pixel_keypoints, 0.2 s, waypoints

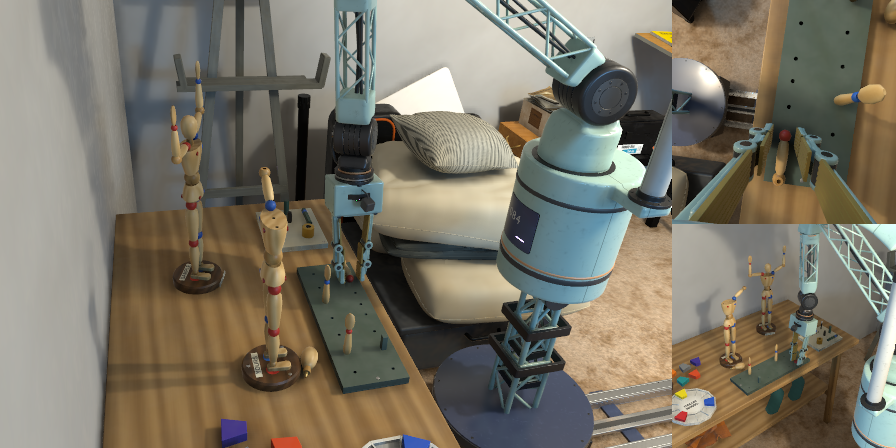R 36 115 1477, -2 92 40, -96 9 -27, 37. Camera 889, 7 -86 -50

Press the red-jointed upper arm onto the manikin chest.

R515502500524567500502570500
